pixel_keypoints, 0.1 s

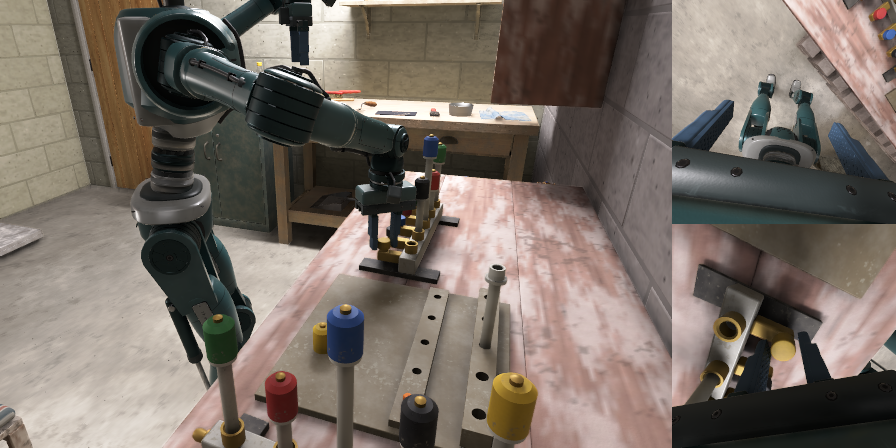R 97 36 911, 0 92 40, -96 12 -26, 33. L -89 -407 1097, 0 92 40, 25 39 -89, 110. Base. Camera 458, 0 -92 -40

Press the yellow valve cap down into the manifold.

R550432493559514494534519494 L461172500 B500500500
